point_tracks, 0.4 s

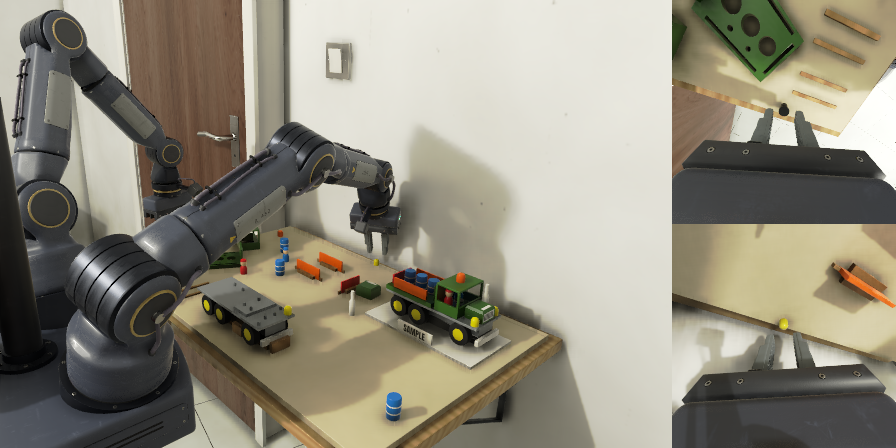R 101 58 1298, 10 74 67, -95 -12 28, 26. L -401 43 1304, -2 95 32, -54 26 -80, 31. Base. Camera 531, 2 -95 -33
0: (374.0, 209.5, 1.218)
1: (385.9, 248.2, 1.291)
2: (367.2, 245.7, 1.304)
10: (166.9, 193.3, 1.266)
11: (162.4, 243.7, 1.284)
12: (178.7, 237.8, 1.325)
base: (0.000, 0.000, 0.000)

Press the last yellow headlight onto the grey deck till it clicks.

0: (374.2, 210.0, 1.217)
1: (386.1, 248.7, 1.290)
2: (367.5, 246.2, 1.303)
10: (167.3, 193.4, 1.264)
11: (162.9, 243.9, 1.283)
12: (179.1, 237.9, 1.323)
